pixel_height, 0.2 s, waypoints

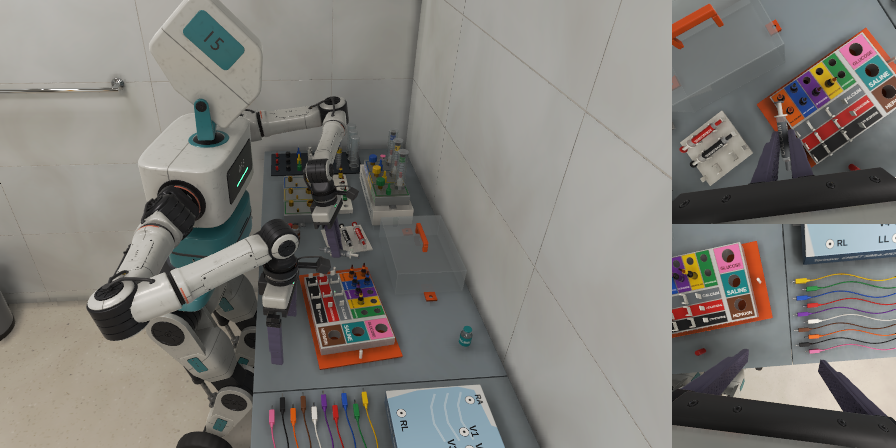R -95 826 750, 0 100 0, -13 0 -99, 128. L 22 892 1129, 20 98 -5, -26 0 -97, 16. Base. Camera 994, 1 58 82, 100 -2 0

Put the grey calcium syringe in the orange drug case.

R284333168 L336260095500561500497 B500500499
